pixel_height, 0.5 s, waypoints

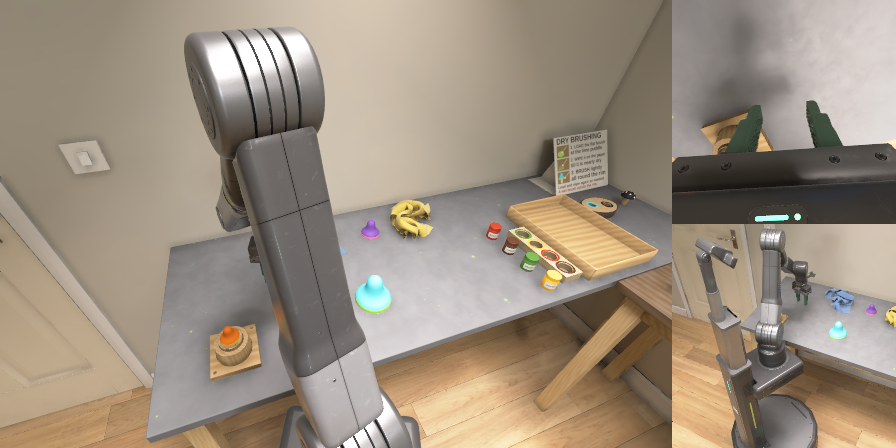R -143 582 526, -1 100 0, 100 1 4, 47. Base. Camera 715, 0 62 79, 100 0 0

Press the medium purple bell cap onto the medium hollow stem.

R329239120500495499509 B500500500
